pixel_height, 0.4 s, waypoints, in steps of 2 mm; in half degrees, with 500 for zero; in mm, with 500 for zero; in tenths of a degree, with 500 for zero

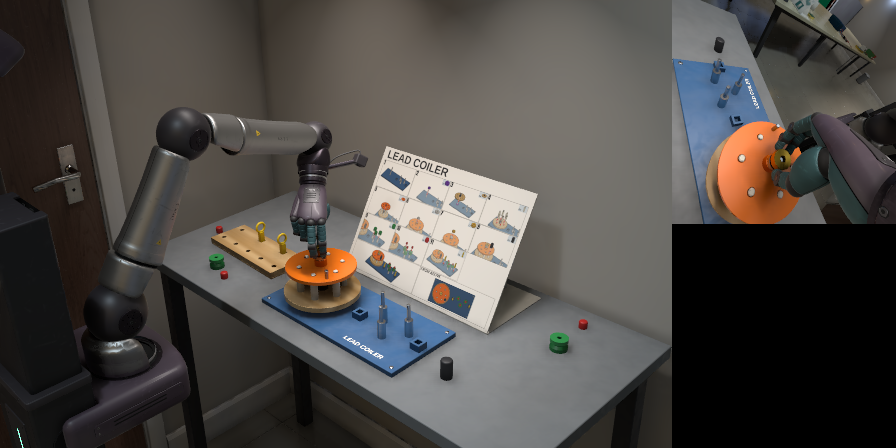R -71 798 1518, 0 100 0, -11 0 -99, 25, tips 12 26 124, 25 66 125, 6 67 124, -10 43 56, -22 42 51. Base. Camera 1733, -2 44 90, 100 5 0

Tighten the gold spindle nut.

R319247467500397500507t500496500i500503500m500502500r500500501l500500500 B500499500
